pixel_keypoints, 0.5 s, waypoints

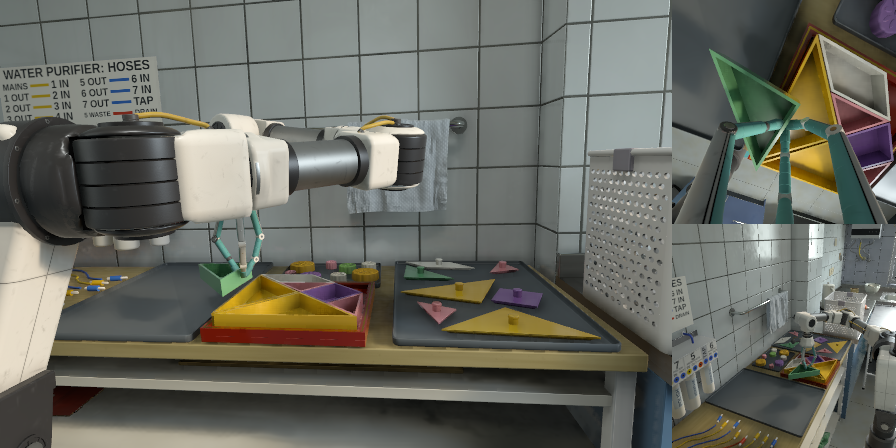R -201 103 885, 3 99 15, 97 0 -23, 0, tips 0 -7 198, 3 4 199, -4 4 198. Base. Camera 324, -4 -99 -15

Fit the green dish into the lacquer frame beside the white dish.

R500478553487556556517557549t500529486i466478479m533479480 B500500500
